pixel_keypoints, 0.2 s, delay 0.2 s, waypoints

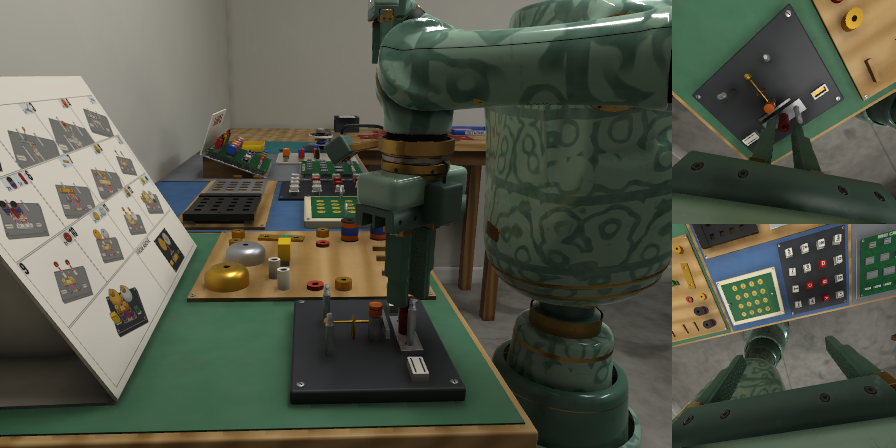R 92 -342 1093, -1 96 27, -6 -27 96, 110. L 73 65 535, -1 96 27, 73 -18 66, 23. Base. Camera 266, 1 -96 -27

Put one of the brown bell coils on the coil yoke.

R546157500 L563364560571528554545541557 B500500500
